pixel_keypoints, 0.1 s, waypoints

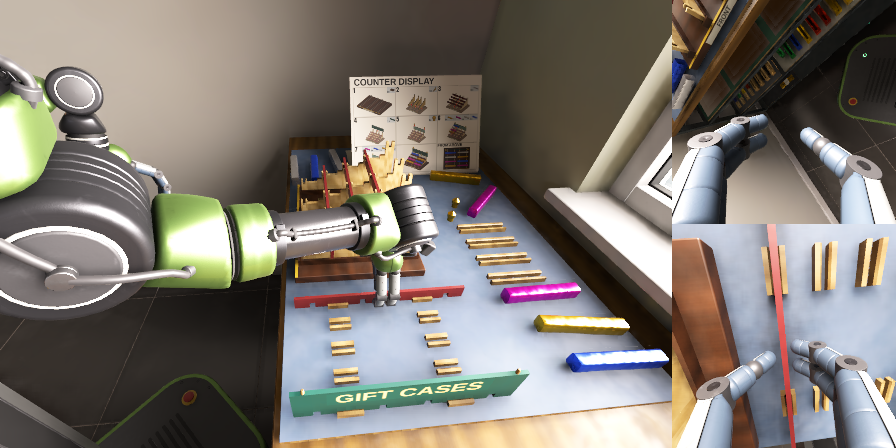R 88 134 602, 1 81 58, 9 58 -81, 17, tips 0 -18 145, 12 16 147, -12 16 147. L -396 -48 663, 35 53 77, -56 78 -29, 36, tips 0 27 146, 12 -26 147, -12 -26 147. Base. Camera 523, 1 -77 -64

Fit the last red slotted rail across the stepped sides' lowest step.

R548533508541594503544611512t500500500i500500500m500500500 L267408501307481499328449502t500500500i500500500m500500500 B500500500
